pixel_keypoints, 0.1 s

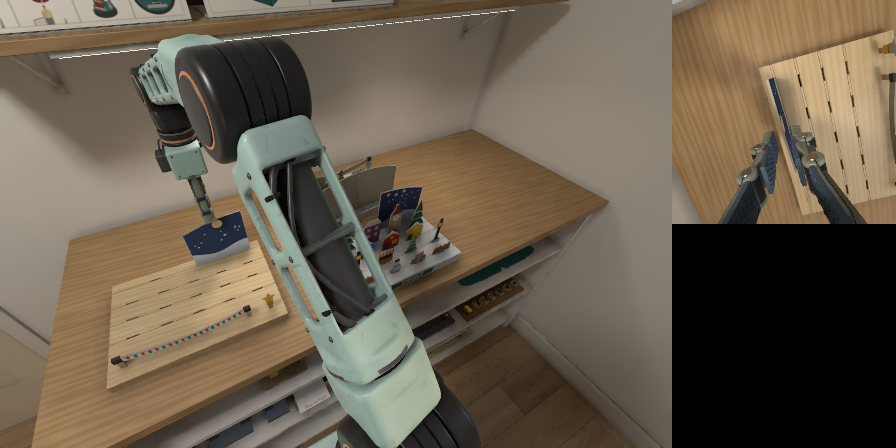R -299 -29 701, 0 74 68, 44 61 -66, 18. Base. Head -27 43. Camera 636, 0 -73 -68

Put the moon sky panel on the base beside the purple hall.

R355416504370475504373489504 E501500
